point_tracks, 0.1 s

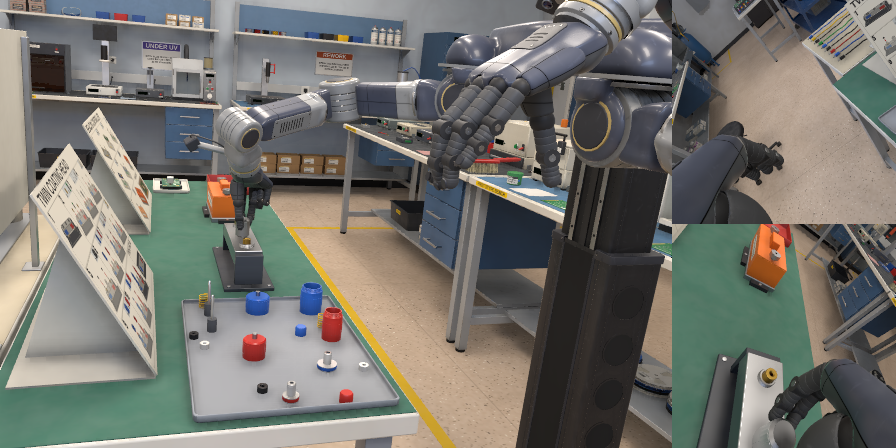R -199 -7 1302, -9 96 26, 13 -25 96, 22, tips 14 27 124, 24 63 126, 6 64 125, -11 43 56, -22 42 51. L 147 -46 558, -8 96 26, 96 0 28, 96, tips 15 12 123, 21 -106 124, 4 -106 125, -13 -107 122, -28 -104 102. Base. Camera 1314, 8 -96 -26
0: (244.5, 164.5, 1.271)
1: (239.0, 222.3, 1.282)
2: (244.4, 217.6, 1.322)
3: (0.014, 0.027, 0.124)
4: (0.024, 0.063, 0.126)
5: (0.006, 0.064, 0.125)
6: (-0.011, 0.043, 0.056)
7: (-0.022, 0.042, 0.051)
10: (515.7, 36.0, 0.528)
11: (550.0, 174.0, 0.575)
12: (437.9, 170.8, 0.542)
13: (0.015, 0.012, 0.123)
14: (0.021, -0.106, 0.124)
15: (0.004, -0.106, 0.125)
16: (-0.013, -0.107, 0.122)
17: (-0.028, -0.104, 0.102)
base: (0.000, 0.000, 0.000)

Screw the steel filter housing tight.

0: (244.0, 164.7, 1.271)
1: (238.4, 221.5, 1.289)
2: (245.0, 218.9, 1.314)
3: (0.017, 0.037, 0.121)
4: (0.023, 0.058, 0.124)
5: (0.006, 0.060, 0.123)
6: (-0.010, 0.042, 0.056)
10: (515.3, 36.1, 0.528)
11: (549.7, 174.1, 0.575)
12: (437.6, 171.0, 0.542)
